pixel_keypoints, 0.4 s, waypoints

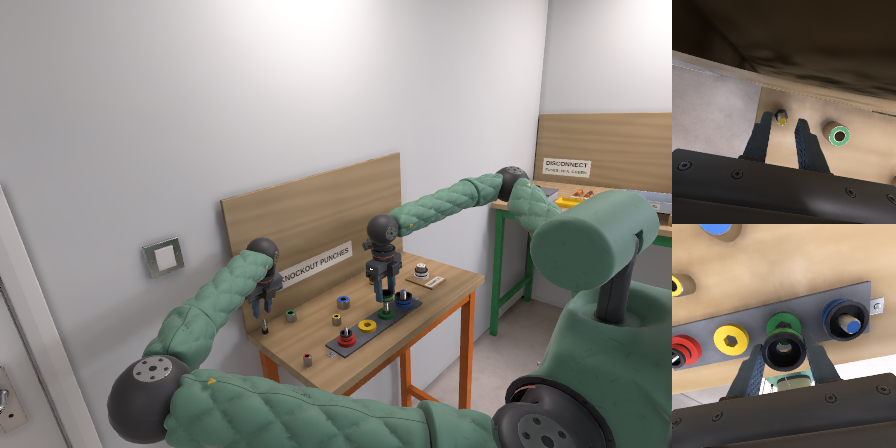R 148 211 1144, 8 94 33, 73 -29 62, 45. L -219 257 1126, -10 85 51, 73 -28 62, 28. Base. Camera 673, -9 -94 -33

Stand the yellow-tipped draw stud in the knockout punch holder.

R546562508542621511554609505 L428597511 B500500500
